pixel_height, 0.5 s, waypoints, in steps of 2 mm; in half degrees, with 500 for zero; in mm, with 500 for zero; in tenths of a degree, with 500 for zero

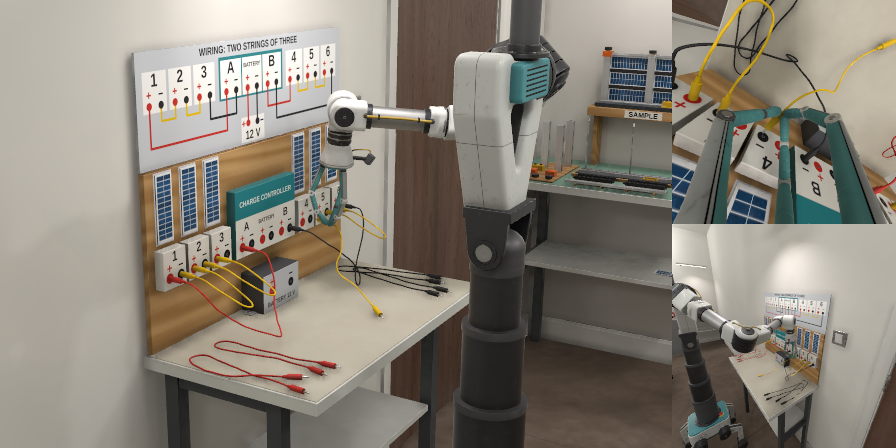R -14 662 2359, -11 99 5, -44 0 -90, 3, tips 0 -11 199, 3 4 199, -6 5 198. Base. Camera 1631, 0 27 96, 100 0 0

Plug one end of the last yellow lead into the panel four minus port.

R327221483500487500497t500506498i494495497m503497498 B500500500
